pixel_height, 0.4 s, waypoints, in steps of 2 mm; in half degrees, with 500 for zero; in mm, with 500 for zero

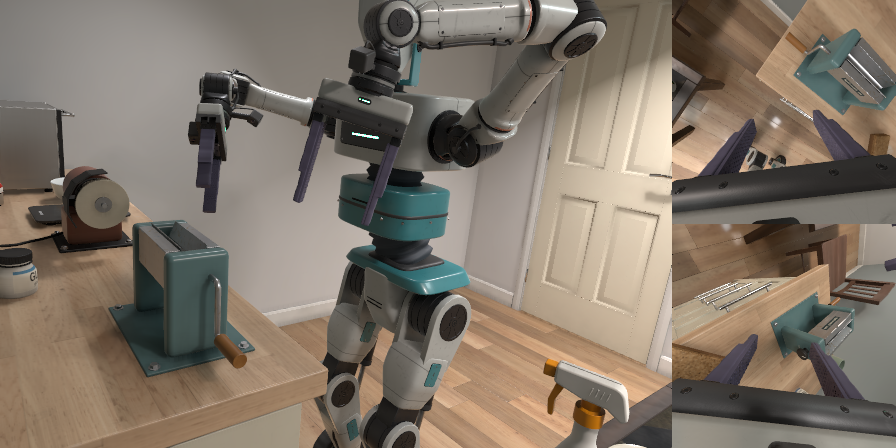R -228 192 909, 9 75 -66, 6 -66 -75, 84. L 8 149 700, -22 97 -5, -96 -21 17, 92. Camera 1266, 2 25 97, 100 -8 0

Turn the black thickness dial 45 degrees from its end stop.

R170223515460530484500 L282252534502453515500
